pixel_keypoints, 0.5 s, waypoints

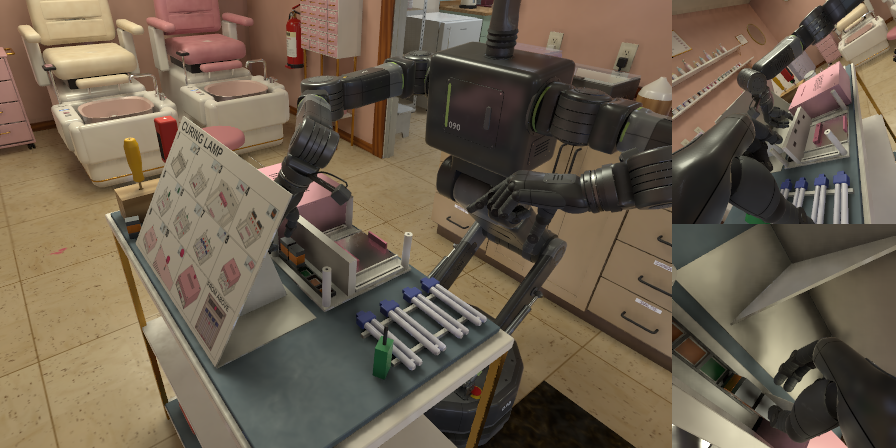R -112 28 891, -1 53 85, -78 53 -33, 23, tips 14 28 124, 23 66 125, 6 66 125, -10 42 57, -22 41 52. L 265 1 717, -39 66 64, 79 60 -14, 65, tips 15 9 124, 15 -99 126, 6 -43 74, -10 -40 66, -22 -39 60. Base. Camera 577, 2 -85 -53

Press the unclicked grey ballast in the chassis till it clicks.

R436482509452521509432540507t501499500i501501500m500501500r500499507l501499506 L714418500683521501641478500t500500500i500497499m500499499r500500500l500500500 B500500500
